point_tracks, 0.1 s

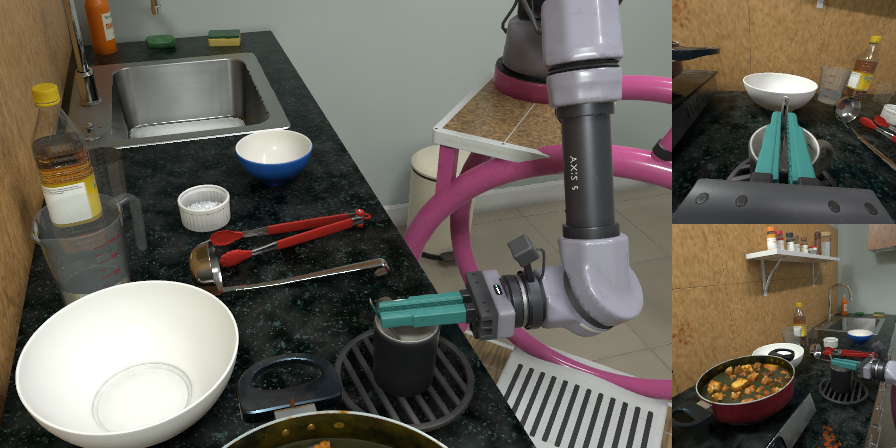R 63 107 771, -99 11 0, -6 -55 83, 7. Camera 640, 0 -83 -55
0: (489.6, 302.6, 0.772)
1: (390.2, 321.1, 0.760)
2: (387.2, 305.8, 0.783)

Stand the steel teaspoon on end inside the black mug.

0: (489.6, 302.4, 0.772)
1: (391.1, 325.2, 0.754)
2: (386.5, 301.7, 0.789)
